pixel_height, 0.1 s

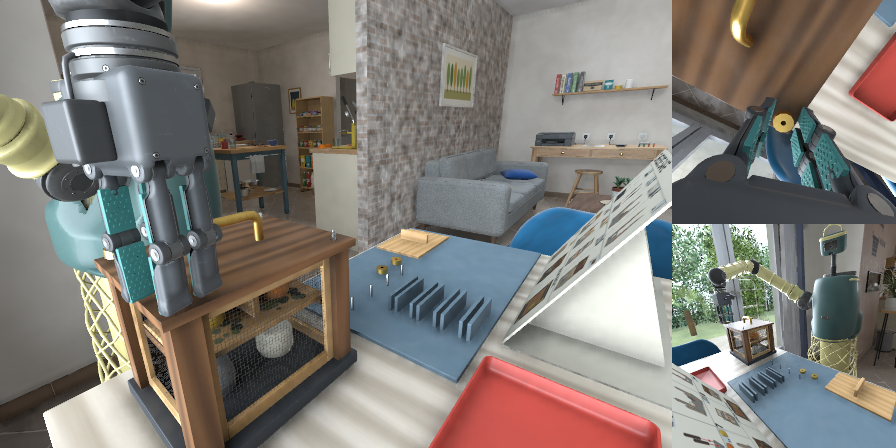R -137 110 236, 0 100 0, 88 0 -47, 33. Base. Camera 328, -1 29 96, 100 3 0

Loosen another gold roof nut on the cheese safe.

R170273218500554500500 B500500500
